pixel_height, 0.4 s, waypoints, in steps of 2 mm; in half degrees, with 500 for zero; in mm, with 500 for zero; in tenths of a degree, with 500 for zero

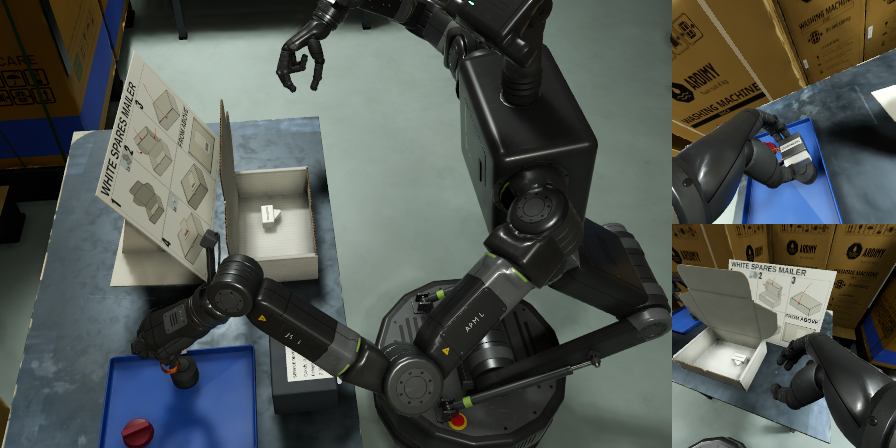R -66 890 1164, 6 82 -58, -99 0 -10, 29, tips 15 25 124, 24 69 125, 6 69 125, -10 40 66, -21 39 60. L -272 975 578, -14 98 14, 95 9 31, 43, tips 15 -18 124, 24 -76 125, 6 -77 125, -10 -43 56, -22 -42 51. Base. Camera 1852, 0 76 65, 100 0 0

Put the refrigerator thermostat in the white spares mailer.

R302084481500500500501t500500500i500500500m500500500r500500500l500500500 L240305441500531499486t501484497i499509499m500508498r500500500l500500500 B500500500
